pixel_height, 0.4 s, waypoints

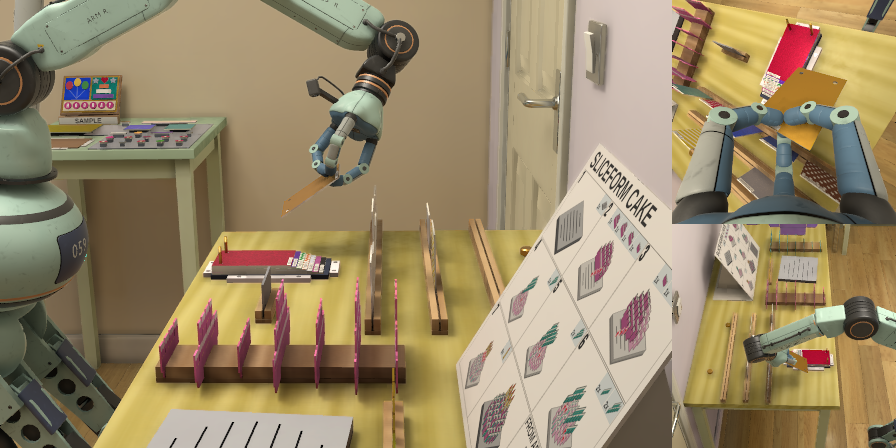R -18 334 1451, -43 75 -50, 8 59 80, 3, tips 0 -10 133, 9 3 133, -7 4 143. Base. Camera 463, -1 27 96, 100 2 0

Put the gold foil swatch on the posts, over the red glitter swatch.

R301214086496502532498t500501499i499501500m507496496 B500500500
